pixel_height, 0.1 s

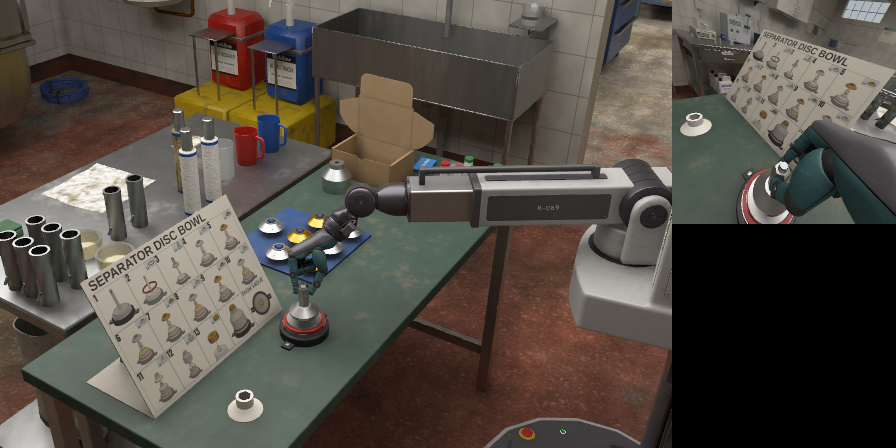R -59 959 1352, -4 92 -38, -99 0 11, 0, tips 16 32 121, 16 64 122, 7 32 70, -8 28 65, -17 31 56. Base. Camera 1077, 1 51 86, 100 -1 0

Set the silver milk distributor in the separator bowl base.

R303293103500500500499t501517493i503481495m500500500r500500499l500500501 B500500500
